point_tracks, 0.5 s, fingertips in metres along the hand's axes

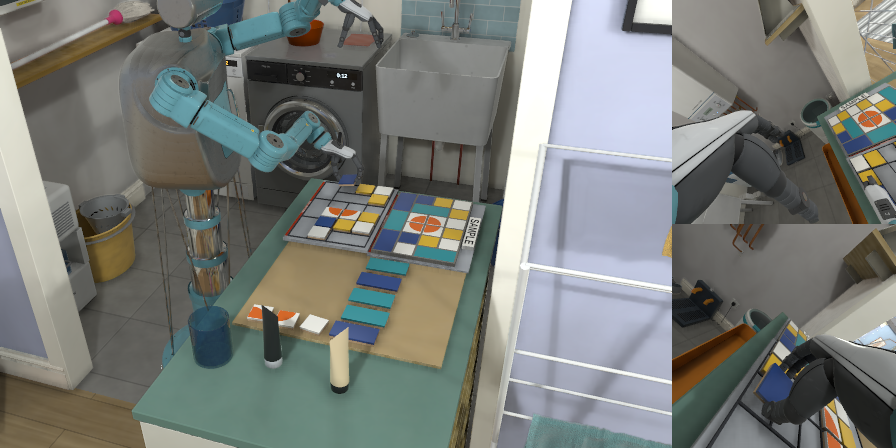R 41 -155 2195, 17 89 43, 93 -1 -36, 48, tips 15 14 124, 21 78 125, 4 78 125. L 72 -548 2015, 1 85 52, -100 -1 4, 96, tips 15 12 123, 21 -106 124, 4 -106 125. Base. Camera 1084, -1 -85 -52
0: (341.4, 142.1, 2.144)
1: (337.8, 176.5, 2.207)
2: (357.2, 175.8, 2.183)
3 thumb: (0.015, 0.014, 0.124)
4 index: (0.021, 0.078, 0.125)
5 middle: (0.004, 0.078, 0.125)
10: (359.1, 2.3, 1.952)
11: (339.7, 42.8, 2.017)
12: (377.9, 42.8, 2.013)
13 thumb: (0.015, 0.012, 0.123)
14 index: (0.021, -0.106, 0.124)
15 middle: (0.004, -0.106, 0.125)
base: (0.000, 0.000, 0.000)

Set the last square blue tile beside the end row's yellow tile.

0: (341.2, 144.3, 2.148)
1: (339.9, 178.5, 2.209)
2: (355.2, 177.9, 2.190)
3 thumb: (0.016, 0.031, 0.121)
4 index: (0.020, 0.067, 0.124)
5 middle: (0.004, 0.071, 0.124)
10: (359.1, 2.3, 1.952)
11: (339.7, 42.8, 2.017)
12: (377.8, 42.8, 2.012)
